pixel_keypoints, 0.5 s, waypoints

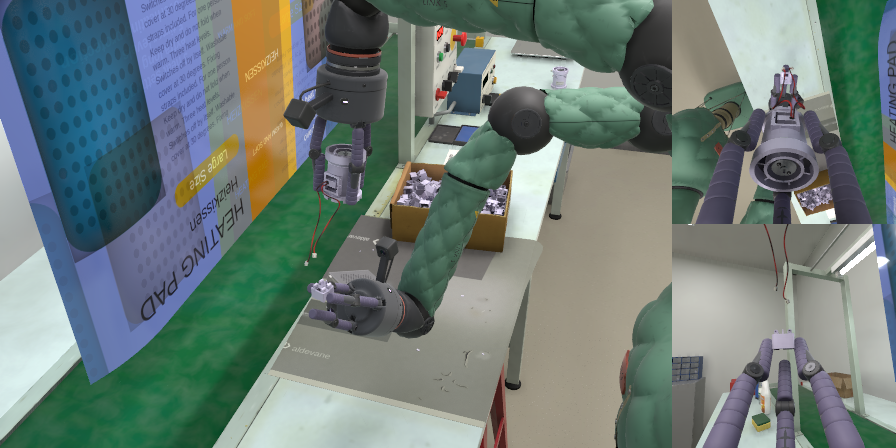R -18 102 970, -56 -17 -81, -47 -74 48, 25. L 9 -49 912, -7 90 43, -98 -14 14, 48. Camera 937, -5 -84 -54

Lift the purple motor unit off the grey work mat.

R529632495482619505478599493 L514301500484436499529445501
